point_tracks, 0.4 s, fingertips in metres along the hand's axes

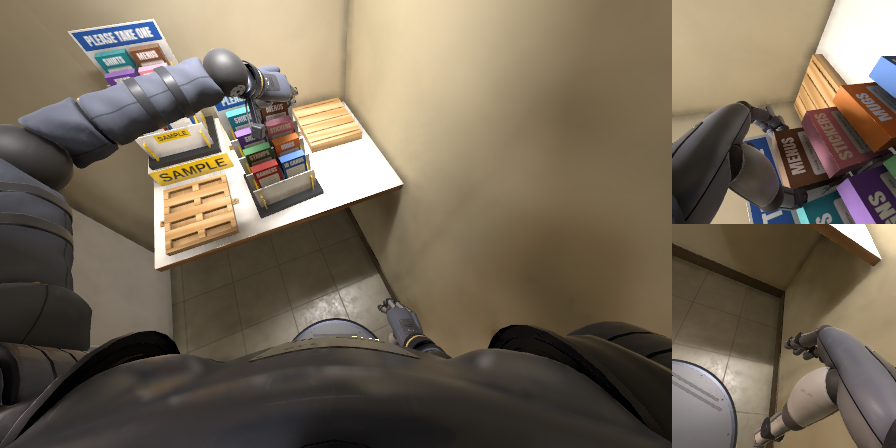R 141 290 623, -11 54 83, -9 -84 54, 96, tips 15 -12 123, 21 106 124, 4 106 125, -13 107 122, -28 104 102. L -172 -328 614, -37 -17 92, -88 38 -28, 69, tips 14 -5 124, 24 -89 125, 7 -89 125, -10 -43 56, -22 -42 51. Base. Camera 1435, 0 -50 -87
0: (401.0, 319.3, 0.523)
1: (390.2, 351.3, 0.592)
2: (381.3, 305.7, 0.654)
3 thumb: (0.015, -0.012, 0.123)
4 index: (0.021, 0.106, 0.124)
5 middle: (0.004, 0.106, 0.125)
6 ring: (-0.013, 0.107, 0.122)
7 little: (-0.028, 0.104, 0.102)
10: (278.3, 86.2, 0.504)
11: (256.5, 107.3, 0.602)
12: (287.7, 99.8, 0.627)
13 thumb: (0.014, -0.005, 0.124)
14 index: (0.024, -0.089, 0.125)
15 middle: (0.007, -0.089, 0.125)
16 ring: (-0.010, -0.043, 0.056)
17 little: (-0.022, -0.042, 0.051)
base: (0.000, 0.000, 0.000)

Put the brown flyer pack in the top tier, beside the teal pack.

0: (401.0, 319.3, 0.523)
1: (390.2, 351.3, 0.592)
2: (381.3, 305.8, 0.654)
10: (278.3, 86.9, 0.505)
11: (256.2, 107.9, 0.602)
12: (288.1, 100.3, 0.628)
13 thumb: (0.014, -0.003, 0.124)
14 index: (0.024, -0.091, 0.125)
15 middle: (0.007, -0.091, 0.125)
